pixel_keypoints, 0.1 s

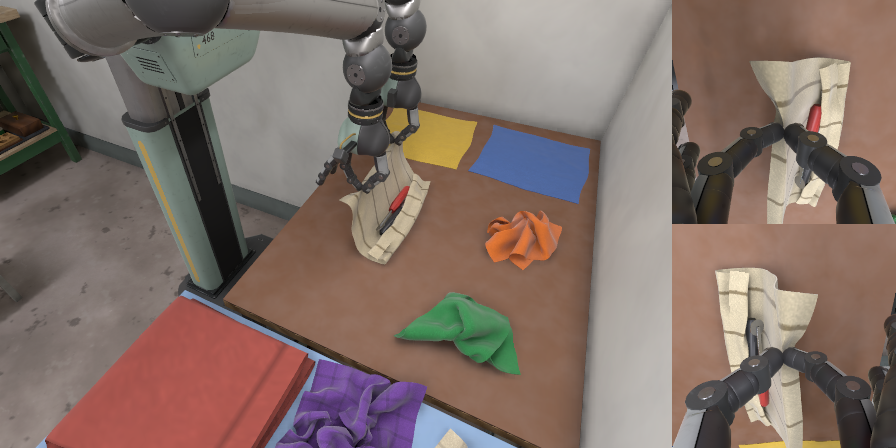R 52 -79 785, 1 72 70, -89 -30 33, 0, tips 0 -9 145, 23 82 144, 0 6 146, -23 78 145. L 134 -197 904, 2 71 70, 89 31 -34, 0, tips 0 9 145, 23 -77 145, 0 -7 148, -23 -78 145. Base. Camera 1429, -2 -71 -70

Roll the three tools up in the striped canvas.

R520363514525444512513438514t500517492i500500500m500477487r500501500 L556300513556374512548371512t500482491i500499500m500526485r500500500 B500500500
